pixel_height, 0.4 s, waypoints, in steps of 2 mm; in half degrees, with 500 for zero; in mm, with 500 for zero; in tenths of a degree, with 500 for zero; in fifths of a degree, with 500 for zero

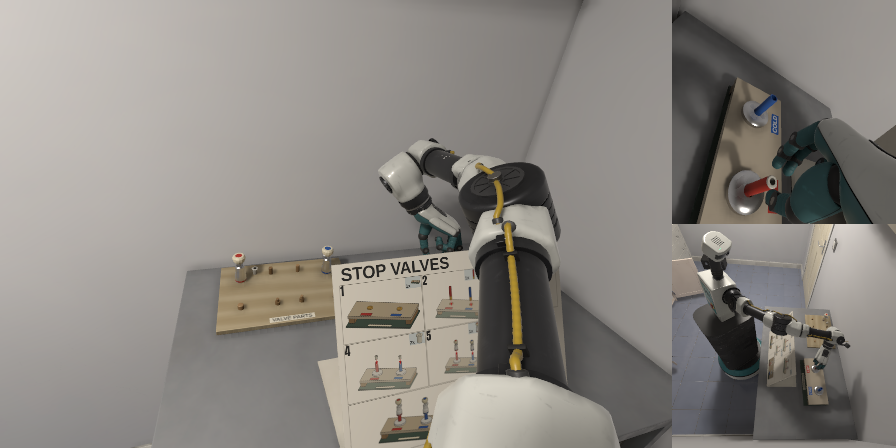R 266 418 632, 6 99 -10, 99 -7 -7, 22, tips 15 28 125, 24 65 126, 7 65 126, -10 40 66, -21 39 59. Base. Head -55 26. Camera 1405, 3 48 87, 100 -7 0

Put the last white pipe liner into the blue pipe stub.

R394242505504452503499t500500500i500500500m500500500l501500499 B500500500
